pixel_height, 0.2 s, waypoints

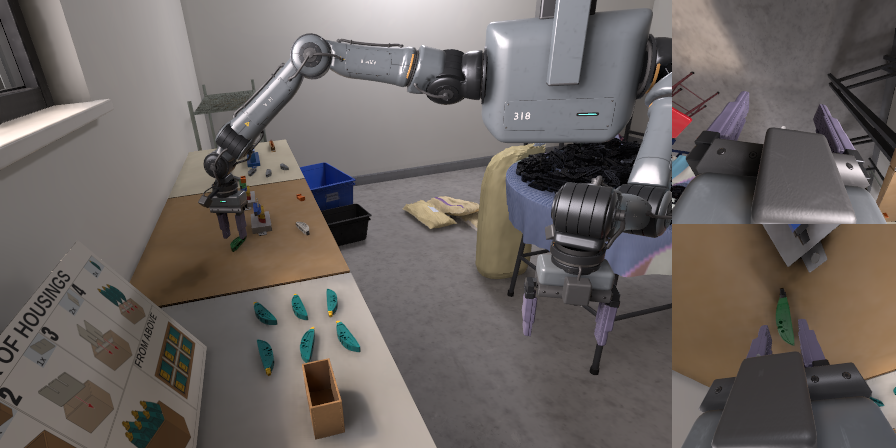R -334 493 1077, 0 100 -1, 98 0 -22, 40. L 326 459 537, 0 100 0, -95 0 31, 94. Base. Camera 532, -4 41 91, 100 8 0

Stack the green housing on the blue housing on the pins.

R234235030 L562328073 B500500500
